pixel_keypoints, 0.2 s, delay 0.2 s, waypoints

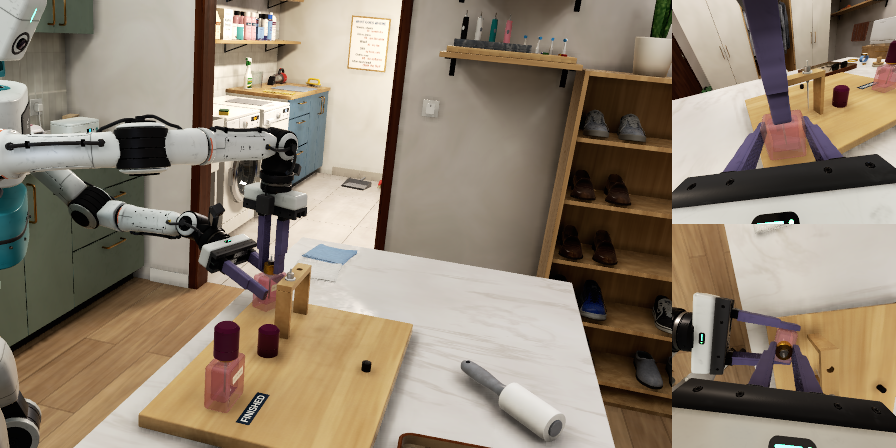R -137 87 1343, -9 95 29, 86 22 -46, 28. L -133 135 1351, 75 50 -42, -57 19 -80, 66. Camera 603, 9 -95 -29

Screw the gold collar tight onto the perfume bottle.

R438479499423555501446565497 L399549500427600504448586496
